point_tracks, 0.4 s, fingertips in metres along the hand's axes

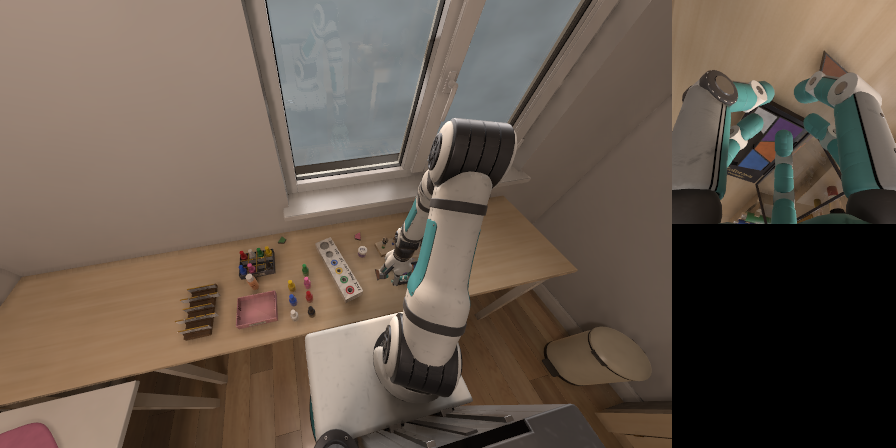R 236 207 919, 1 64 77, 19 -76 63, 39, tips 0 -27 146, 26 -8 147, 16 22 147, -16 22 146, -27 -9 147. Base. Camera 908, 0 -63 -77
0: (398.7, 258.5, 0.827)
1: (392.4, 280.1, 0.901)
2: (392.8, 267.3, 0.938)
3 thumb: (0.000, -0.027, 0.146)
4 index: (0.026, -0.008, 0.147)
5 middle: (0.016, 0.022, 0.147)
6 ring: (-0.016, 0.022, 0.146)
7 little: (-0.027, -0.009, 0.147)
base: (0.000, 0.000, 0.000)

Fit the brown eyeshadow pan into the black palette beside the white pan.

0: (393.7, 256.5, 0.832)
1: (383.3, 276.0, 0.912)
2: (392.8, 267.5, 0.936)
3 thumb: (0.000, -0.027, 0.147)
4 index: (0.026, -0.009, 0.147)
5 middle: (0.016, 0.021, 0.146)
7 little: (-0.026, -0.008, 0.147)
